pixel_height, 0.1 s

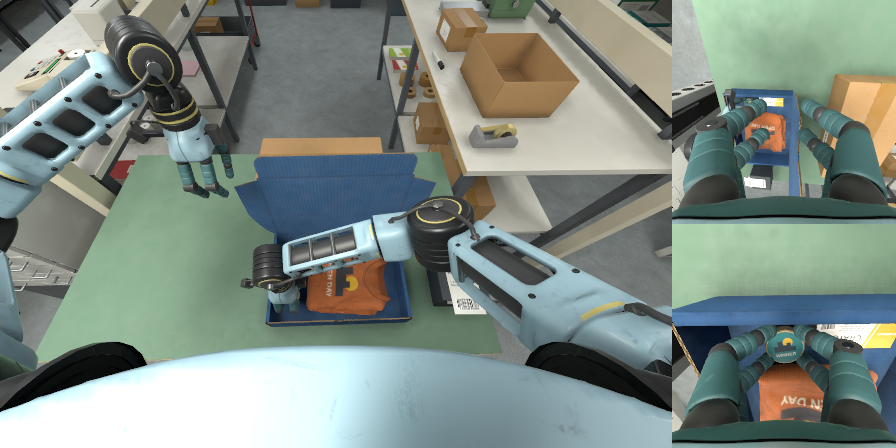R -121 663 160, 1 100 0, -3 0 100, 16, tips 19 -14 130, 19 17 131, -19 21 132, -19 -19 131. L -234 380 312, 0 100 -7, -4 7 100, 34, tips 19 25 131, 19 -25 131, -19 -25 131, -19 25 131. Base. Head 0 60. Camera 698, 0 87 50, 100 0 0

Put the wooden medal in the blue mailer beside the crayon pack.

R290295025500500500485t499510496i505481492m505479492r505523490 L220174321499500500500t500499500i500500500m500500500r500500500 B500500500 E499500
